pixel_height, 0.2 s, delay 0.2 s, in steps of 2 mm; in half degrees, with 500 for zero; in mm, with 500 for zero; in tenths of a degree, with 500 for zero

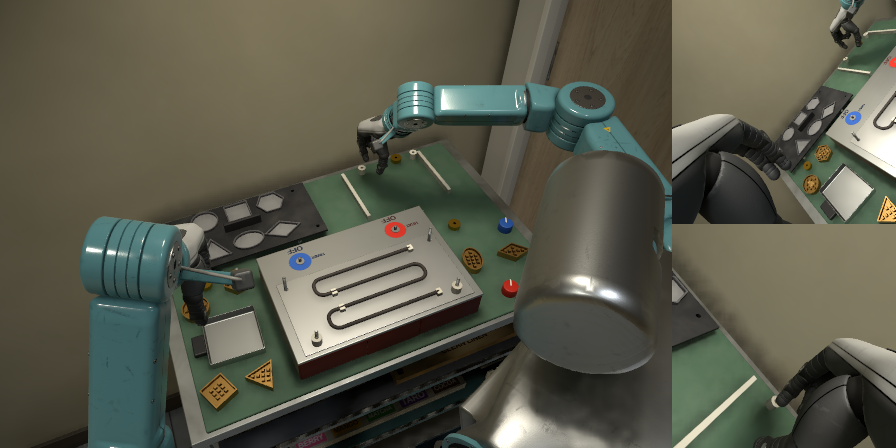R 54 755 881, 0 100 -1, -53 1 85, 21, tips 15 22 124, 16 72 126, 6 43 74. L -187 542 395, 0 100 1, 18 1 -98, 59, tips 15 -10 124, 21 -84 126, 4 -84 125. Base. Camera 1683, -2 73 68, 100 3 0

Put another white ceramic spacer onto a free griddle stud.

R362151449501500500500t500500500i500500500m500500499 L199290571500500500501t500500500i500500500m500500500 B500500500
